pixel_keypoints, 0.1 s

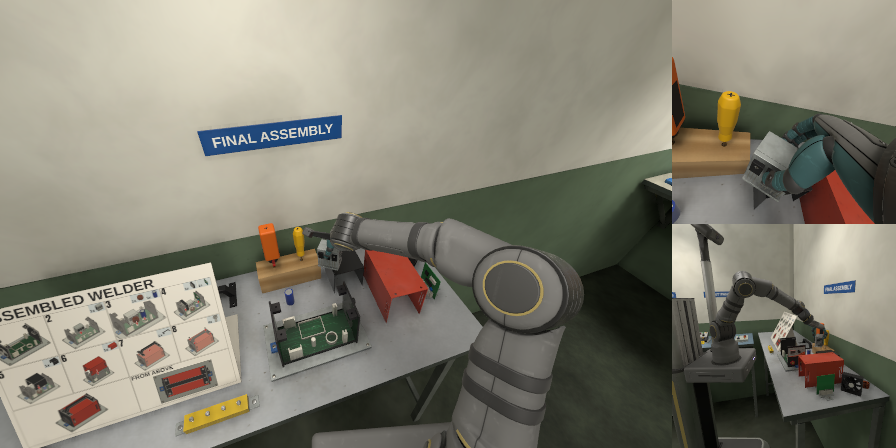R -18 69 760, -33 66 67, 28 -61 74, 38, tips 13 14 104, 18 64 105, 4 65 105. Base. Camera 713, 0 -77 -64

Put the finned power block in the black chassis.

R500510482483565481486547470t503529491i499480495m500489497
